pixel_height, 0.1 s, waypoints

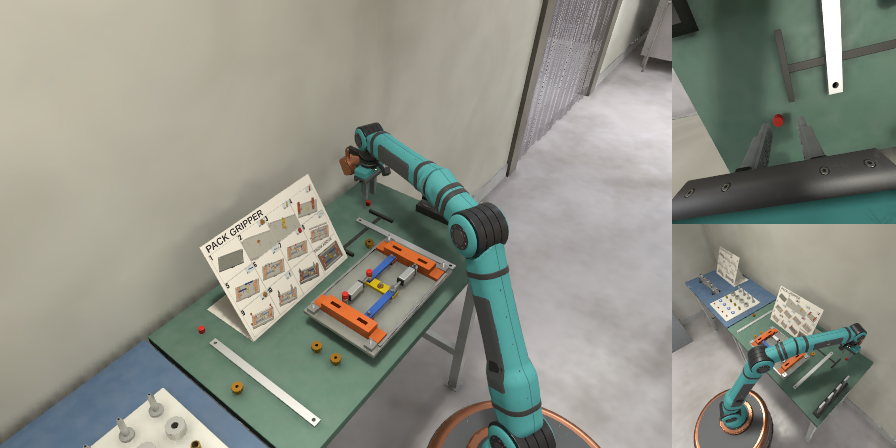R 94 1066 1476, 0 100 -1, -63 -1 -78, 34. Base. Camera 1130, -1 63 77, 100 2 0

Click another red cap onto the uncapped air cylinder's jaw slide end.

R368194047501502500500 B499500500
